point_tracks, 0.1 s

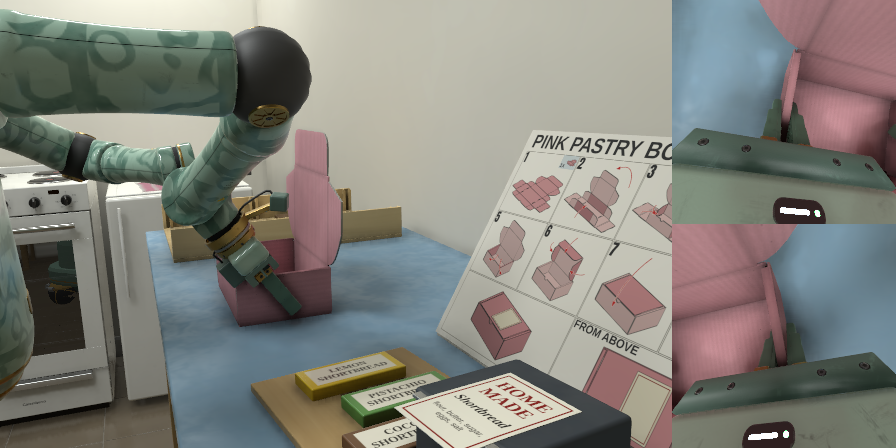R -68 117 906, 58 74 33, 32 17 -93, 9. L -139 57 1096, 60 73 34, 31 18 -93, 9. Base. Camera 317, -4 -98 -20
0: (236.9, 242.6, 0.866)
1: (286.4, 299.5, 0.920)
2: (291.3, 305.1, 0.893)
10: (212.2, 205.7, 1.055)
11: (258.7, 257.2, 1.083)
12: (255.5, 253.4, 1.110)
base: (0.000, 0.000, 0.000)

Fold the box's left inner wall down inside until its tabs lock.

0: (236.4, 250.3, 0.868)
1: (288.1, 305.8, 0.919)
2: (292.3, 310.5, 0.896)
10: (212.9, 214.2, 1.060)
11: (258.9, 265.2, 1.088)
12: (256.2, 261.7, 1.113)
